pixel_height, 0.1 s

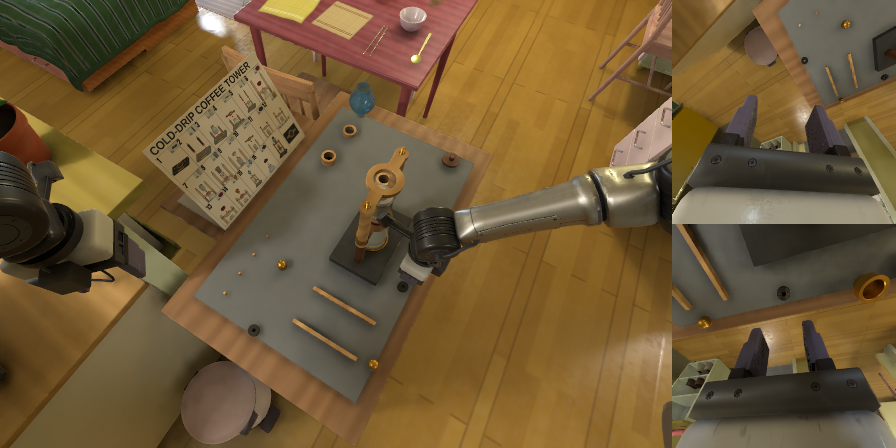R 170 679 234, 1 100 0, 55 0 83, 44. L -301 419 143, 0 100 0, 96 0 28, 61. Base. Head -15 63. Camera 835, 0 89 45, 100 0 0

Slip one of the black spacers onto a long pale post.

R408276095500500500500 L108268416 E501500
